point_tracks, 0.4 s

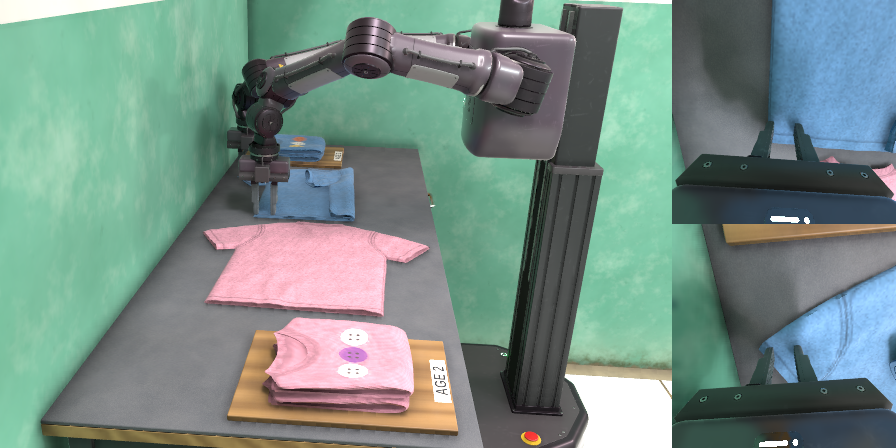R -231 -135 1750, -4 93 37, 100 5 -2, 28. L -164 -35 1504, -4 93 37, 100 5 -2, 28. Base. Camera 1317, 3 -93 -37
0: (248.4, 128.8, 1.706)
1: (240.0, 172.4, 1.750)
2: (257.7, 173.2, 1.749)
10: (263.5, 157.4, 1.460)
11: (274.1, 208.1, 1.504)
12: (253.4, 207.2, 1.505)
base: (0.000, 0.000, 0.000)

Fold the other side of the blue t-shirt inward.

0: (248.7, 130.5, 1.707)
1: (241.1, 174.0, 1.751)
2: (257.3, 174.7, 1.751)
10: (263.6, 159.0, 1.461)
11: (273.3, 209.7, 1.505)
12: (254.3, 208.8, 1.505)
